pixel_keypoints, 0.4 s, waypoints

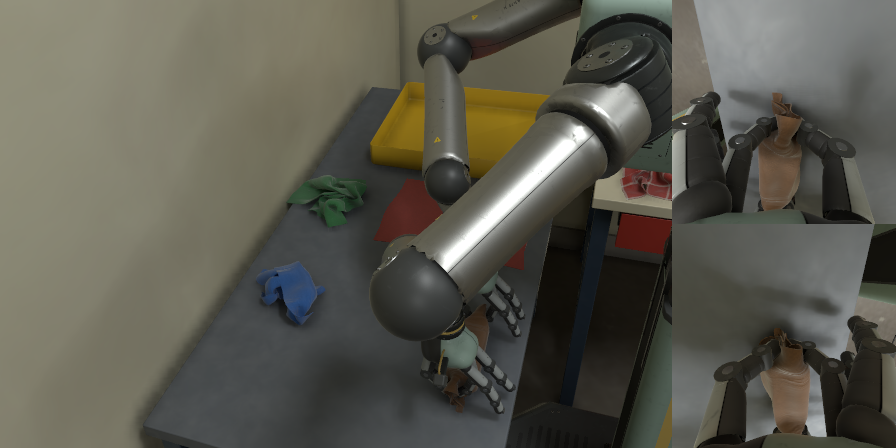R 266 177 1337, 20 81 56, 92 5 -39, 2, tips 0 -11 144, 23 78 145, 0 8 146, -23 77 145. L 204 282 1207, 19 80 56, -92 -5 39, 1, tips 0 14 144, 23 -77 145, 0 -5 147, -23 -88 141. Base. Camera 998, -7 -79 -61

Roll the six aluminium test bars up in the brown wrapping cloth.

R633566500626636504651640496t500479501i500522487m500522500r500522486 L610671500604742504632748496t500519501i500480489m500475500r500487490 B500500500
